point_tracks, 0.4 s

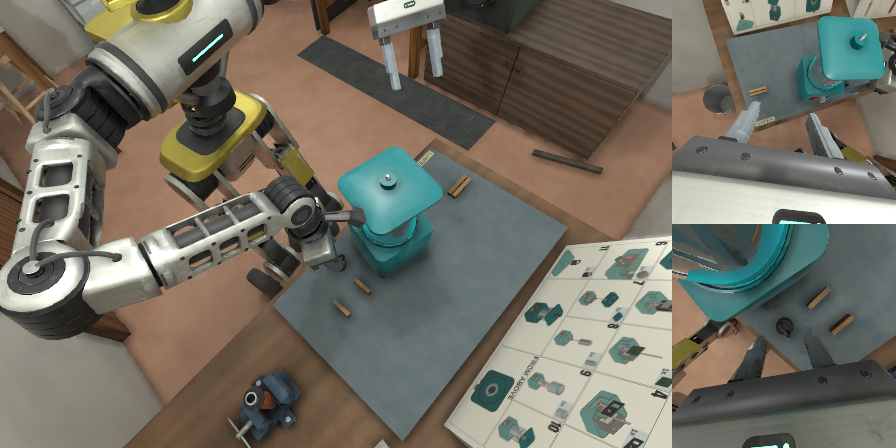R -7 57 693, 29 42 86, 22 84 -49, 50. L 139 -257 617, 27 86 43, -95 31 -1, 65. Base. Camera 707, -14 -47 -87
0: (309.7, 226.5, 0.590)
1: (327.6, 236.5, 0.710)
2: (335.5, 268.4, 0.675)
10: (402.0, -3.9, 0.565)
11: (392.0, 82.2, 0.616)
12: (438.6, 67.2, 0.617)
base: (0.000, 0.000, 0.000)

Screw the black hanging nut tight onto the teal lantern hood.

0: (309.9, 227.3, 0.591)
1: (327.7, 237.1, 0.712)
2: (335.6, 269.0, 0.677)
10: (403.1, -5.9, 0.566)
11: (393.0, 80.1, 0.618)
12: (439.3, 65.2, 0.619)
